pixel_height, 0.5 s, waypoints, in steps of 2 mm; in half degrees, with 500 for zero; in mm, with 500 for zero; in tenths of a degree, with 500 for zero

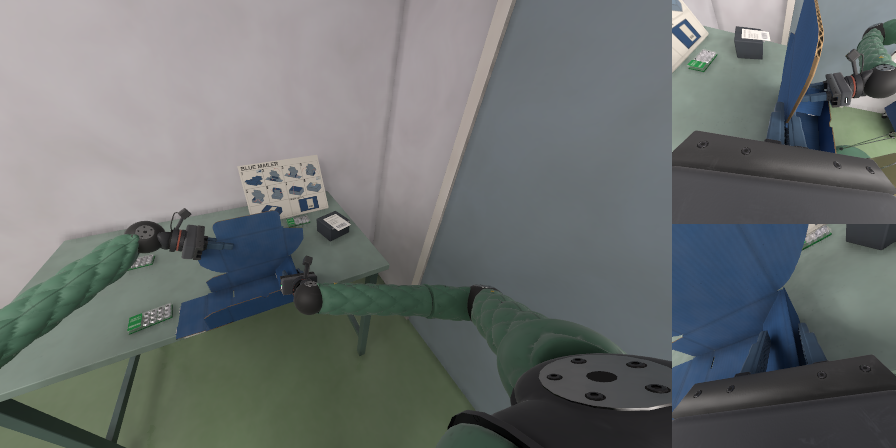R -157 613 552, -42 42 81, 91 20 37, 40. L -345 478 549, 82 45 36, 39 3 -92, 3. Base. Camera 1528, 0 58 81, 100 0 0

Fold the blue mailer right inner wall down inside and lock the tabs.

R293275450486496471483 L229245522499500500497 B500500500
